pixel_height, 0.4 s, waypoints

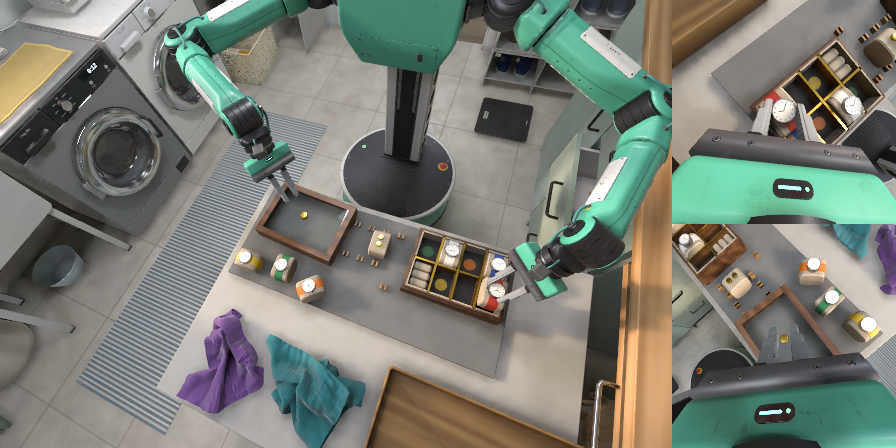R -199 687 429, 35 80 -50, -82 0 -58, 18. L 281 760 188, -54 82 -18, -31 0 95, 34. Camera 884, -10 89 44, 99 12 0

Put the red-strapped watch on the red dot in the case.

R289193197500500500500 L496290114500500500494
